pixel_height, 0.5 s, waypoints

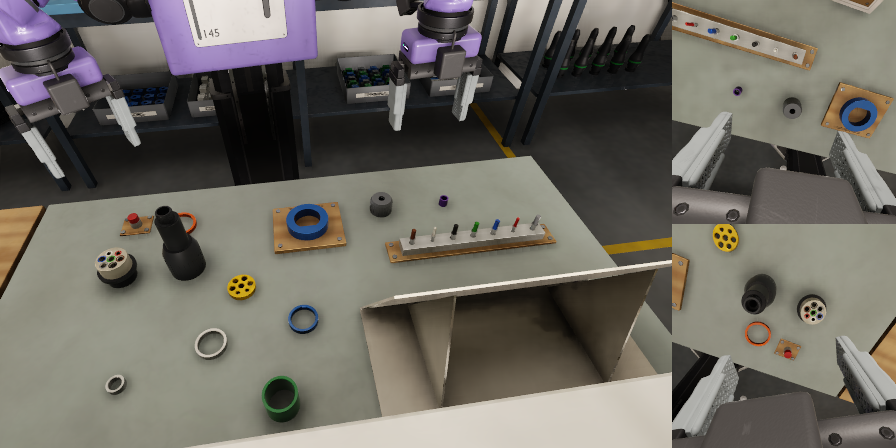R -339 325 456, 0 100 0, -75 0 -67, 94. L 135 332 546, 0 100 0, -97 0 -23, 94. Base. Camera 601, -1 72 69, 100 2 0

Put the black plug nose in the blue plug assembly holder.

R082217160499400500500 L428113269 B500500500
